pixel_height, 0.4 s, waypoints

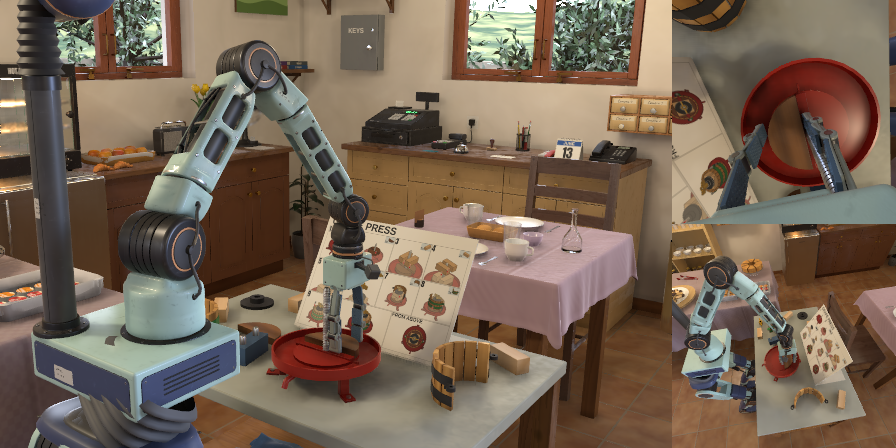R 29 591 1449, 0 100 0, -60 0 -80, 64. Base. Camera 674, 0 23 97, 100 -1 0

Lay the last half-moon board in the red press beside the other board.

R348327102500500500500 B500500500
